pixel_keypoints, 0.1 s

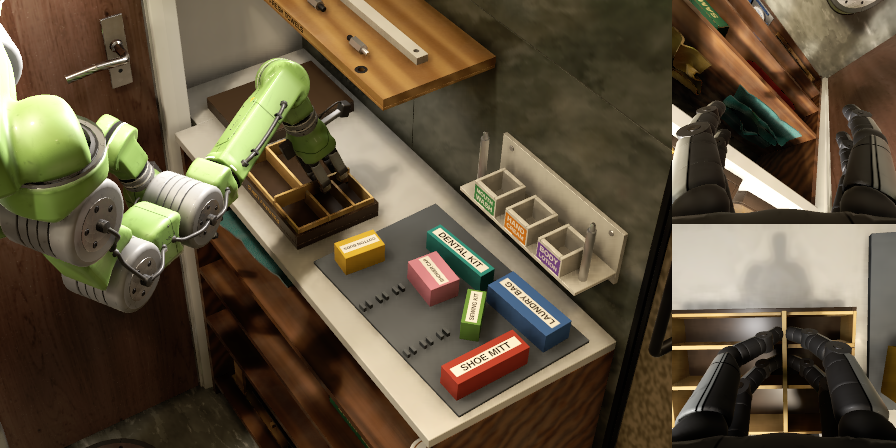R -14 -84 2018, 29 58 76, 53 57 -63, 0, tips 18 -7 146, 18 8 146, -18 8 146, -18 -7 146. L -288 5 2041, 33 55 76, -93 5 37, 126, tips 18 74 147, 18 -74 147, -18 -74 147, -18 74 147. Base. Camera 2152, -1 -74 -68

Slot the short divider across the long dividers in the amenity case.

R470372503487429503494440502t500517491i500475486m500476487r500524487 L312446500308506500378500500 B500500500
